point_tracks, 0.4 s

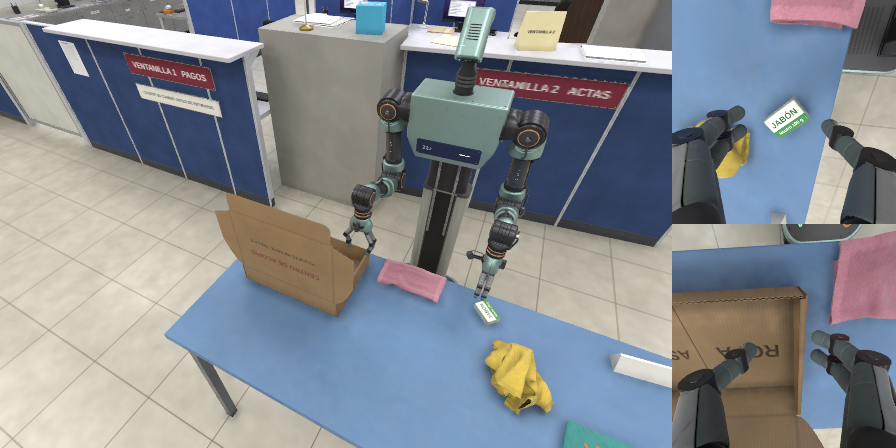R 90 91 1372, -4 82 57, 89 29 -35, 60, tips 0 -39 146, 12 38 146, -12 38 146. L 515 219 1220, -4 82 57, 45 -50 74, 84, tips 0 51 145, 12 -50 146, -12 -50 147. Base. Camera 1122, -2 -74 -67
0: (360.2, 221.0, 1.304)
1: (348.6, 242.8, 1.386)
2: (367.0, 249.2, 1.358)
3: (0.000, -0.039, 0.146)
4: (0.012, 0.038, 0.146)
5: (-0.012, 0.038, 0.146)
10: (491.3, 259.3, 1.151)
11: (483.2, 276.1, 1.258)
12: (479.0, 294.7, 1.181)
13: (0.000, 0.051, 0.145)
14: (0.012, -0.050, 0.146)
15: (-0.012, -0.050, 0.147)
base: (0.000, 0.000, 0.000)

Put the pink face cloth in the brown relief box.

0: (361.9, 221.0, 1.301)
1: (349.9, 242.9, 1.383)
2: (368.4, 249.3, 1.355)
10: (493.3, 260.1, 1.150)
11: (484.8, 276.7, 1.258)
12: (480.7, 295.5, 1.180)
14: (0.012, -0.051, 0.146)
base: (-0.008, 0.086, 0.000)
